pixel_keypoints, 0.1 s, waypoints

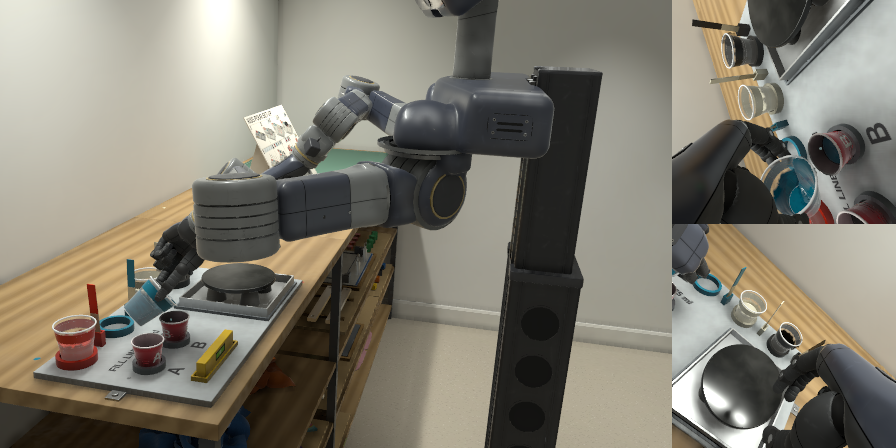R -124 -7 1265, -4 96 29, -99 -8 11, 33, tips 15 23 125, 24 71 126, 7 70 125, -10 40 66, -21 39 59. L -294 114 1058, -58 80 -18, 30 0 -95, 51, tips 15 -13 124, 23 -80 125, 6 -79 125, -10 -43 56, -22 -42 51. Base. Camera 538, 4 -96 -29

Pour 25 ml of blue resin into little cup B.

R439406501452495500424492501t500500500i500500500m500500500r500500500l500500499 L359508489323605506324598494t500488499i499506499m500506499r500501501l501501501 B500500500
